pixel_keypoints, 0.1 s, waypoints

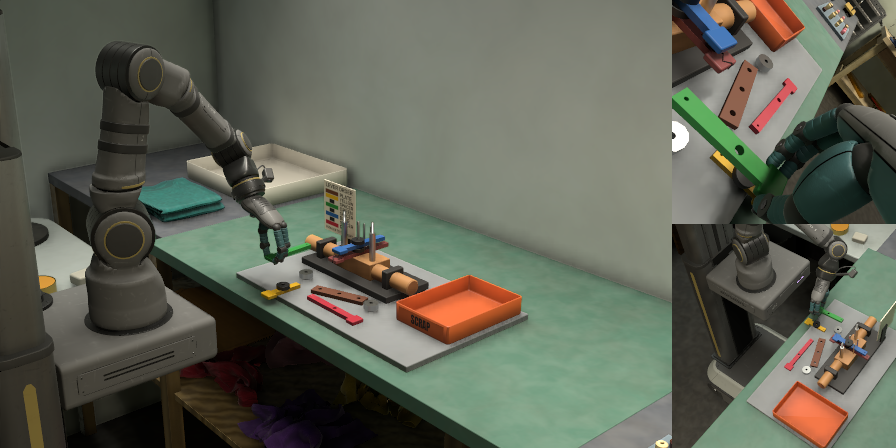R -120 59 1674, 1 94 34, 64 26 -72, 21, tips 12 22 104, 20 55 105, 6 55 106. Base. Camera 711, -1 -94 -34

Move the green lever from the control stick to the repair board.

R417484511415569507423575514t501520493i499490497m499489496 B501500500
